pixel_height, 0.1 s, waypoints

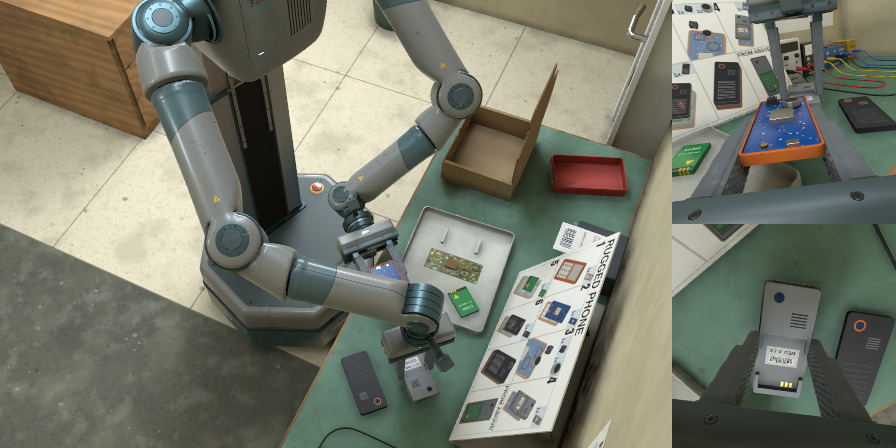R 101 1376 580, 0 100 0, -95 0 -33, 52. L 68 1365 739, 38 6 -92, -92 0 -38, 57. Camera 1428, -3 83 56, 100 4 0

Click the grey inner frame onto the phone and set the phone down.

R409333122499500500490 L394294064500500500490
